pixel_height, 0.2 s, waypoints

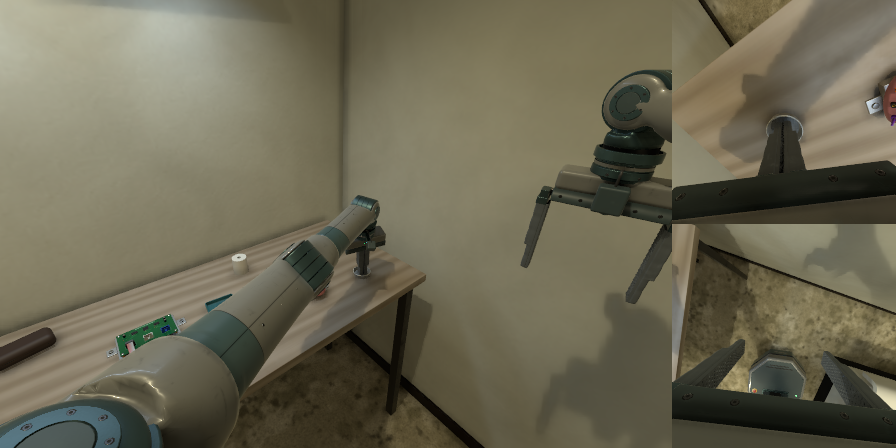R 385 295 400, 0 100 0, 76 0 -65, 128. L 87 605 845, 3 97 23, -95 10 -29, 2. Camera 625, 0 45 89, 100 0 0

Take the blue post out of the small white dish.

R575274330500500500500 L361270019500500500502
